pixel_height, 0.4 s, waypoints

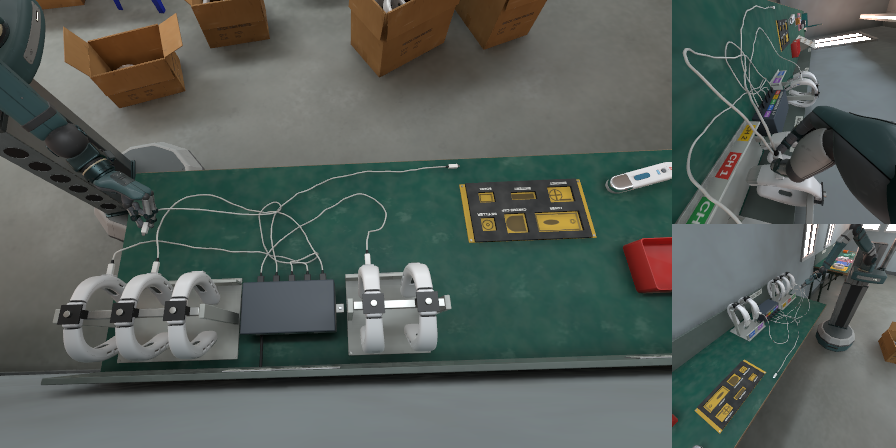R -496 787 284, 0 75 -66, 99 -10 -11, 2, tips 13 35 124, 16 58 125, 7 45 65. Base. Camera 989, -3 94 33, 100 3 0

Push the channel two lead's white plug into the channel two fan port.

R156221200499496500498t500508498i501493498m500500500 B500500500
